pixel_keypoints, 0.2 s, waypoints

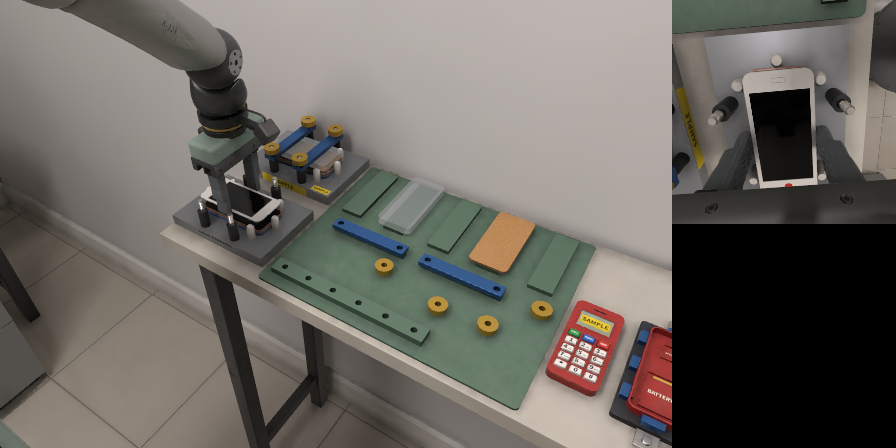R -151 -46 870, 4 75 66, -56 56 -61, 57. Base. Camera 1439, -4 -75 -66

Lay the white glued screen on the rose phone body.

R391363507418444504389479510 B500500500
